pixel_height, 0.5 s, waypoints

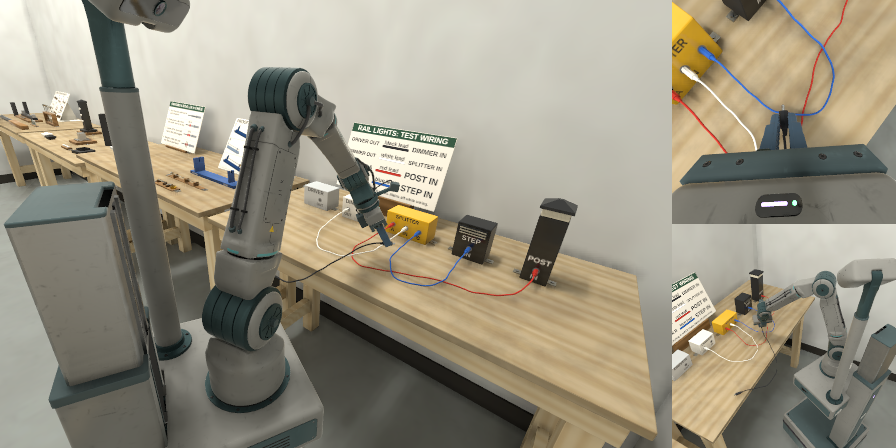R 171 435 866, 50 86 4, 8 0 -100, 12. Base. Camera 519, 2 41 91, 100 -5 0

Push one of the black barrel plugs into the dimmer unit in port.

R360215084500433500488 B500500500
